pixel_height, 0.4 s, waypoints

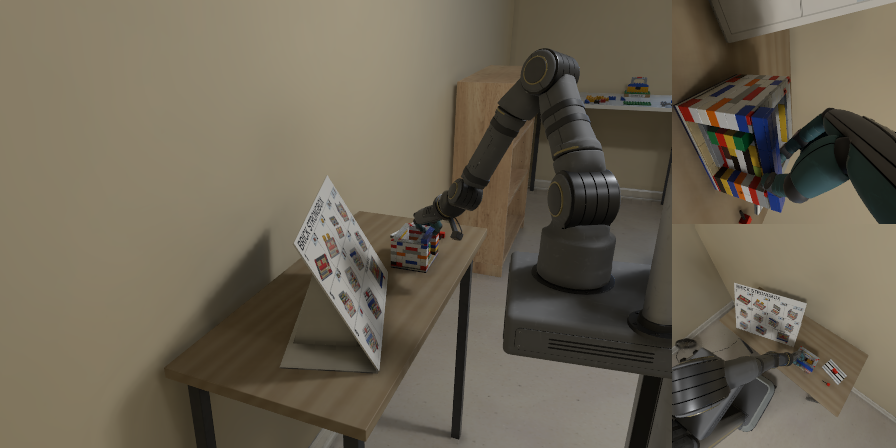R 229 562 1365, 25 75 61, -92 -1 39, 6, tips 13 24 104, 14 49 105, 6 37 56. Base. Camera 654, -1 37 93, 100 3 0

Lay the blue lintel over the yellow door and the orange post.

R429230092500500500494t501505499i501495499m500500500 B500500500
